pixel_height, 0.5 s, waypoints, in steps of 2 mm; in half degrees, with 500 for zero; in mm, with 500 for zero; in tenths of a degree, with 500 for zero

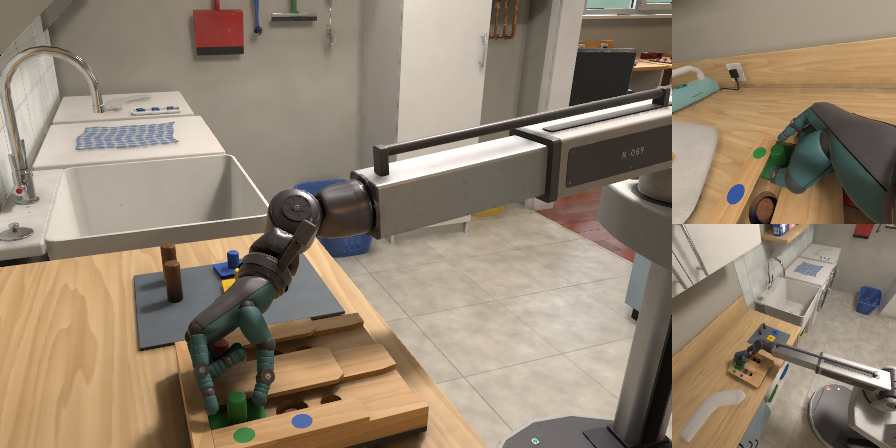R -106 400 497, 24 69 -68, -93 -3 -36, 16, tips 13 21 122, 21 72 123, 7 33 72, -8 29 65, -17 31 58. Base. Camera 1339, 0 38 93, 100 0 0

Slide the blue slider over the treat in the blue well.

R232368480500499500497t502501500i494502500m499503515r499502513l499502513 B500500500
